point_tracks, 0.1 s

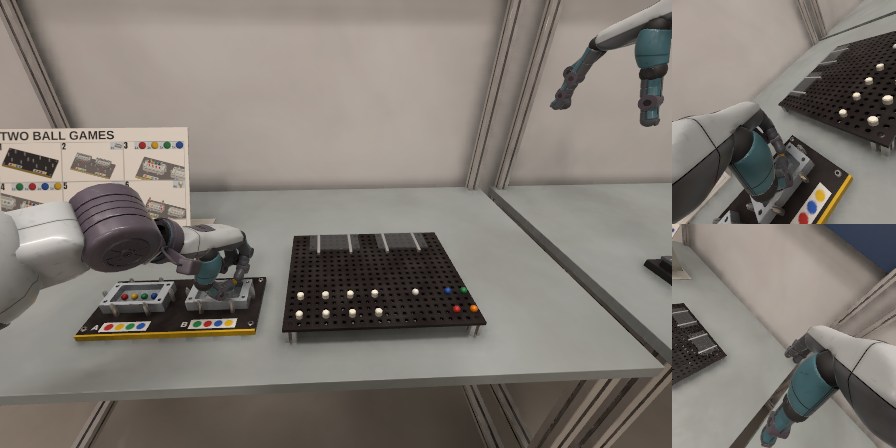R 455 -201 538, 0 86 52, -39 -48 79, 119, tips 21 -14 152, 30 130 154, 6 130 155. L -194 114 595, 6 79 62, -36 59 -72, 0, tips 24 -45 133, 27 -71 135, 9 -55 81. Base. Head -23 31. Camera 1245, 0 -86 -52
0: (635.1, 22.7, 0.476)
1: (648.3, 114.0, 0.484)
2: (561.6, 99.1, 0.593)
3: (0.021, -0.014, 0.152)
4: (0.030, 0.130, 0.154)
5: (0.006, 0.130, 0.155)
10: (214.0, 235.0, 0.522)
11: (229.5, 287.1, 0.588)
12: (235.8, 279.5, 0.603)
13: (0.024, -0.045, 0.133)
14: (0.027, -0.071, 0.135)
15: (0.009, -0.055, 0.081)
base: (0.000, 0.000, 0.000)
head: (-0.405, 0.544)

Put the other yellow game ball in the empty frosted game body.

0: (635.1, 22.9, 0.476)
1: (648.2, 114.1, 0.484)
2: (561.5, 99.1, 0.593)
10: (215.4, 237.3, 0.523)
11: (230.3, 288.7, 0.591)
12: (236.6, 281.0, 0.605)
13: (0.025, -0.047, 0.132)
14: (0.028, -0.069, 0.134)
15: (0.009, -0.054, 0.082)
